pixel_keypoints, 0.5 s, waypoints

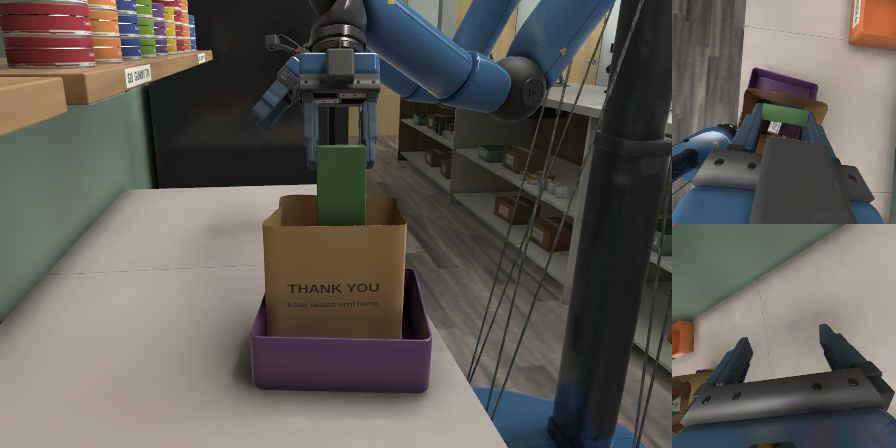R -143 -209 1064, -63 77 -8, -8 4 100, 94. L 6 -80 640, 2 98 -21, -100 1 -4, 56. Camera 374, 0 -95 -32

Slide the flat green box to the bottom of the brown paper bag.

R465272500 L501371532475510530533509529
